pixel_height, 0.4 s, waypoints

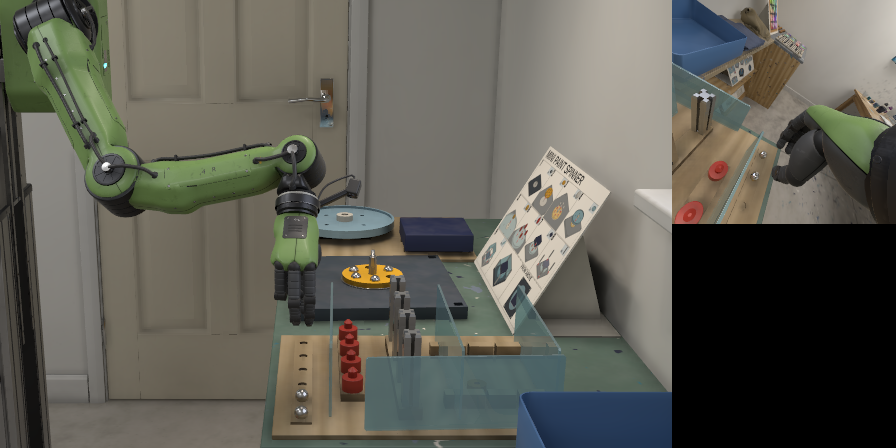R -40 476 1256, 0 100 0, -6 0 -100, 27, tips 15 26 124, 24 67 125, 6 68 125, -10 40 66. Base. Camera 627, 0 27 96, 100 -1 0

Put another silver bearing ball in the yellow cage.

R301389028500463501499t500500500i500500500m500499500r500500500 B500500500
